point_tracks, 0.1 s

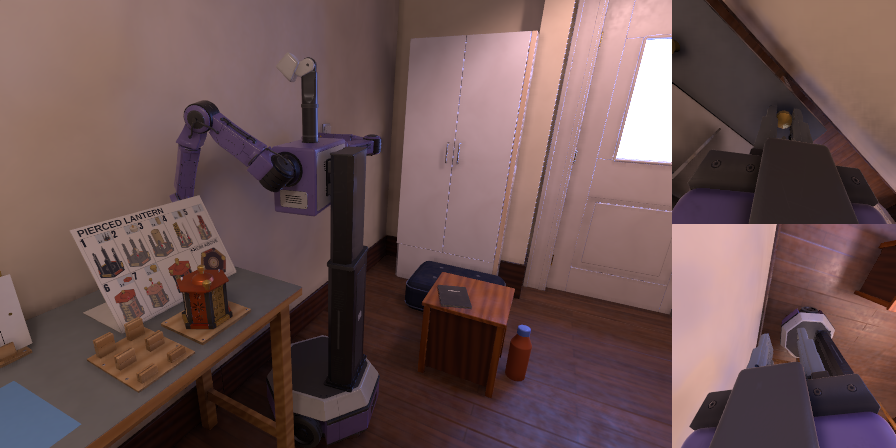R -138 -252 2027, -1 94 33, 100 3 -7, 36. L -602 114 1413, -20 93 31, -10 -33 94, 20. Base. Camera 607, 1 -94 -33
0: (309.5, 154.8, 1.988)
1: (304.8, 176.7, 2.029)
2: (314.9, 177.0, 2.025)
10: (179.3, 223.5, 1.376)
11: (178.7, 250.7, 1.432)
12: (175.5, 254.9, 1.394)
base: (0.000, 0.000, 0.000)

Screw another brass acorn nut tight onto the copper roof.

0: (309.6, 154.8, 1.987)
1: (304.8, 176.7, 2.029)
2: (314.9, 177.0, 2.025)
10: (174.8, 213.6, 1.346)
11: (173.0, 243.1, 1.389)
12: (172.1, 245.1, 1.371)
